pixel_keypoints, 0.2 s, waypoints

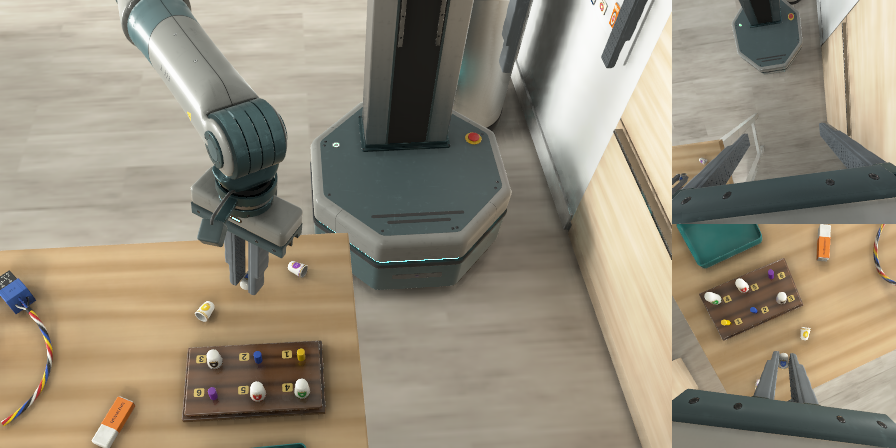R -121 74 875, -10 63 77, -87 -43 23, 18. L 294 -220 853, 0 60 80, 100 -5 4, 128. Camera 797, 0 -60 -80

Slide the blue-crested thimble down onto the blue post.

R445499517422621465410609461 L748136500774248500665255500
